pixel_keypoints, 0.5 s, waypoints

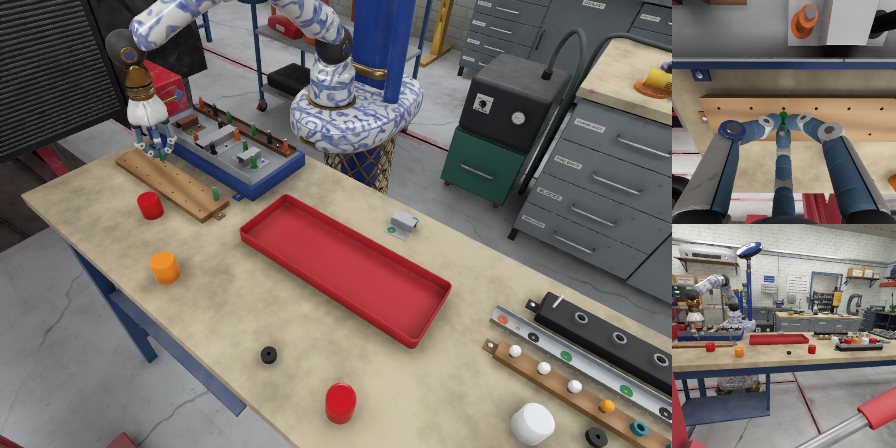R -445 -186 973, -5 70 72, 39 67 -63, 7, tips 0 -12 146, 8 5 146, -10 5 147. Base. Camera 611, 5 -70 -71

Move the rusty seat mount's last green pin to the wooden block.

R312326504325388500325394505t500511494i489493493m513490491 B500500500
